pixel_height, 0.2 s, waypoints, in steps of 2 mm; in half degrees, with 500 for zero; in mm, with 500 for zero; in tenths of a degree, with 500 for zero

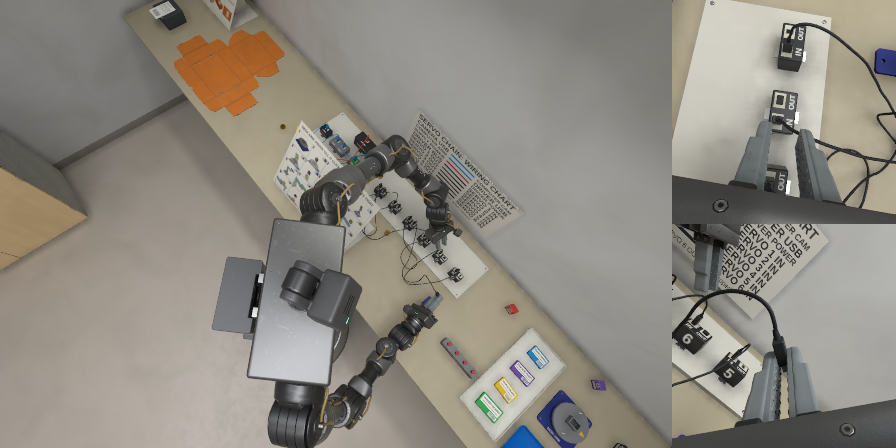R 471 1314 162, 73 0 68, 36 -85 -38, 8. L 527 1377 390, 33 86 -39, -81 5 -58, 23. Base. Camera 2284, 6 94 32, 100 -6 0

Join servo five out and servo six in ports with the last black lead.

R437297485500500500492 L440246461499515489500 B500500500
